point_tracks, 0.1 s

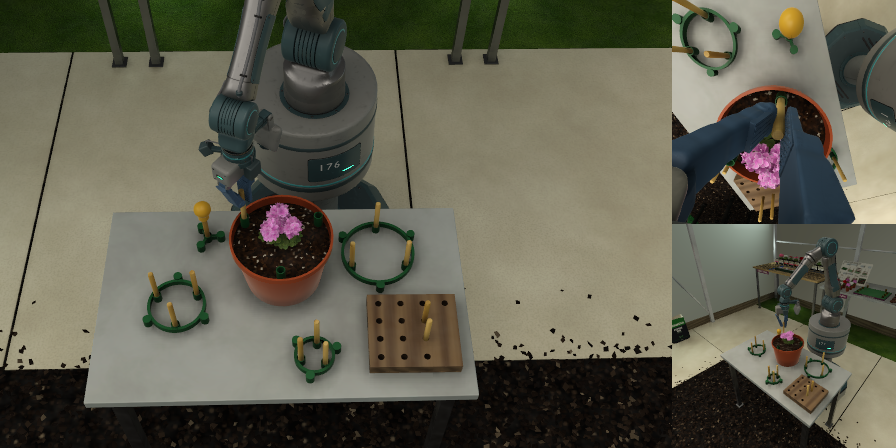R -198 -59 1775, -2 58 82, 58 -66 48, 10. Base. Camera 1657, 2 -58 -82
0: (238.1, 159.2, 1.677)
1: (237.9, 199.7, 1.768)
2: (246.9, 190.6, 1.782)
base: (0.000, 0.000, 0.000)

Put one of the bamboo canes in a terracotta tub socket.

0: (238.7, 163.7, 1.690)
1: (239.9, 202.3, 1.783)
2: (246.0, 196.2, 1.793)
